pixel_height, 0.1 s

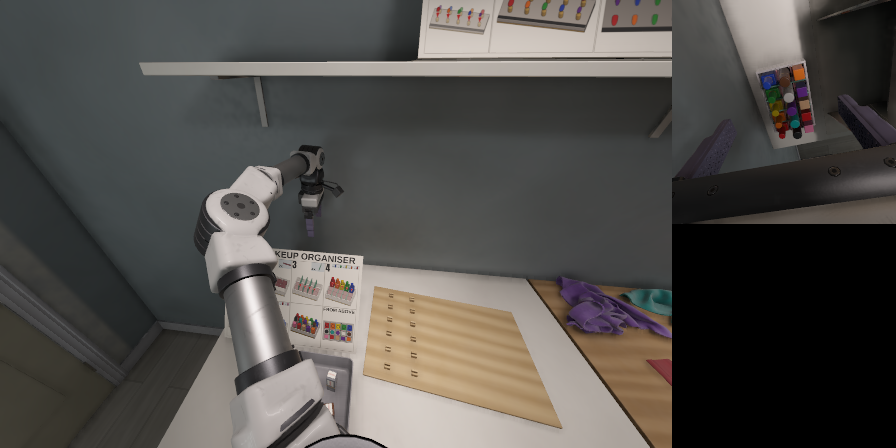R -72 431 627, 0 100 0, -14 0 -99, 110. Base. Camera 711, 0 57 82, 100 0 0

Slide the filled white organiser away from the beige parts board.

done
